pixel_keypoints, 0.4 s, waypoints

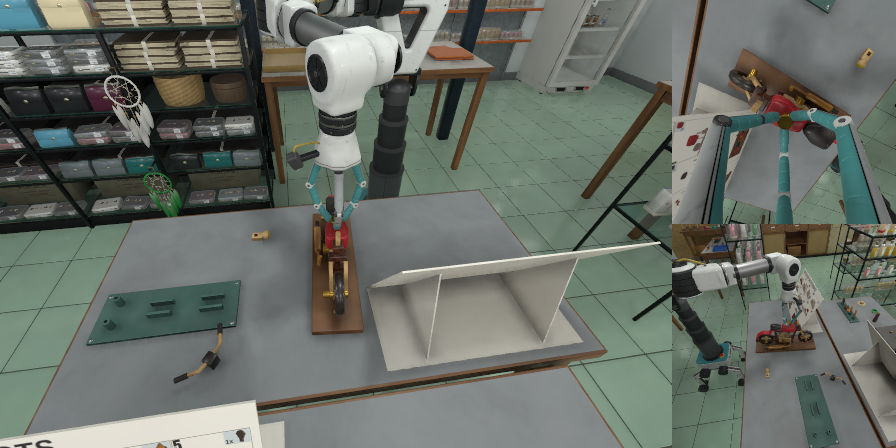R 1 -8 619, -1 72 70, -6 -69 72, 18, tips 0 -14 198, 14 9 199, -14 8 199. Base. Camera 1411, 0 -72 -69

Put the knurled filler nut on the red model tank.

R500423507500501515499489498t501510497i482491493m518493494 B500500500
